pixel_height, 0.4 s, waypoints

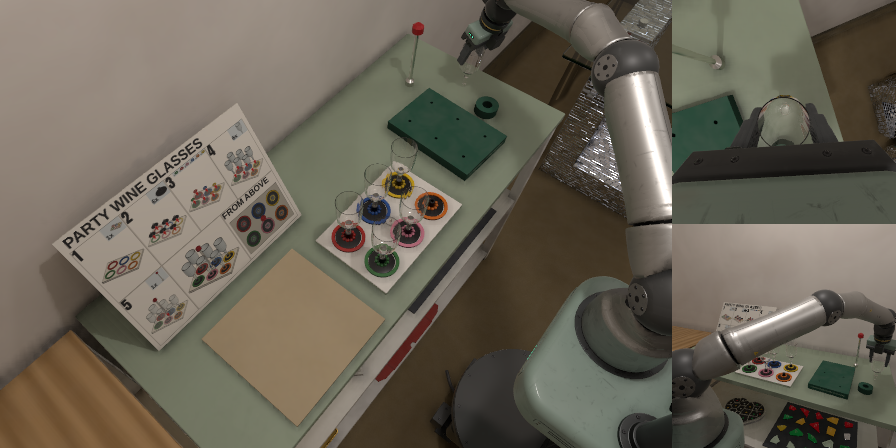R 347 871 1055, -15 96 23, 83 0 55, 53. Camera 976, -1 85 53, 100 1 0

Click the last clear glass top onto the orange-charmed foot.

R473045150500498500484
